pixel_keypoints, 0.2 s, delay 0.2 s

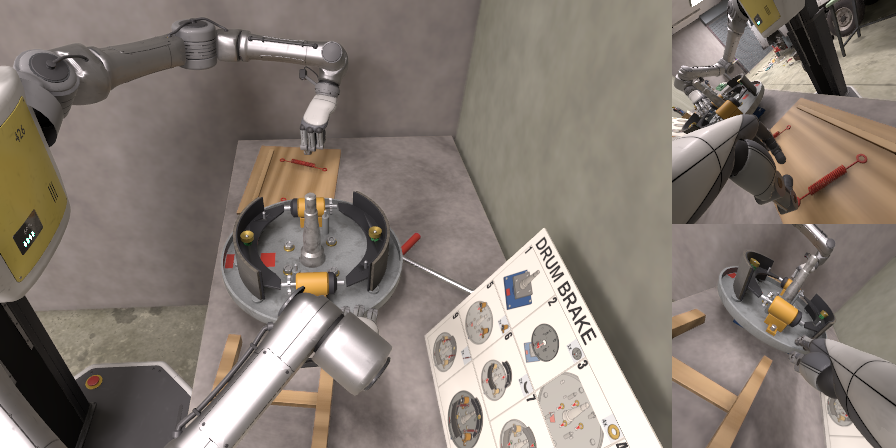R 19 241 830, 0 75 66, 11 -65 75, 39, tips 31 105 101, 29 155 105, 4 165 110, -19 156 105. L -62 -197 1346, -1 76 65, 36 -60 71, 8, tips 17 -32 121, 18 -67 122, 7 -47 79, -11 -44 70. Base. Camera 804, 0 -76 -65

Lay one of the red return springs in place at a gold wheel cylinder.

R511649502508738503512696499t500500500i500500500m500497503r500500501 L473335525476388526471399522t499502501i499496502m500500502r500501502 B500500500
